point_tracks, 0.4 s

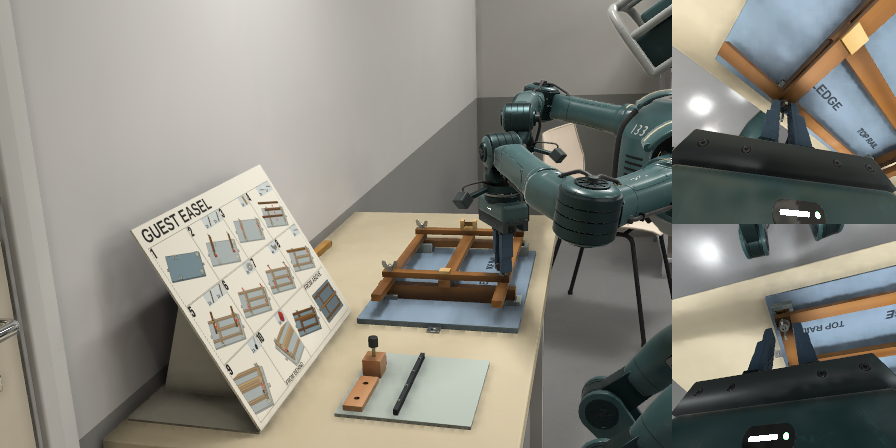R 391 -20 1715, 6 96 26, -29 27 -92, 27. L 302 72 1446, 7 96 25, -21 -23 95, 12. Base. Camera 1323, -6 -96 -26
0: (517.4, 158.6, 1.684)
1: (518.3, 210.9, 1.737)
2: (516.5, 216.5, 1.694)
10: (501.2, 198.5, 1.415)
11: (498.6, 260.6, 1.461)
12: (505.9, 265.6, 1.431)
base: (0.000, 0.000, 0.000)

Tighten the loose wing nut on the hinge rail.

0: (517.3, 164.6, 1.688)
1: (518.5, 216.7, 1.740)
2: (516.7, 222.3, 1.697)
10: (500.6, 198.6, 1.415)
11: (499.0, 261.7, 1.455)
12: (503.6, 264.8, 1.436)
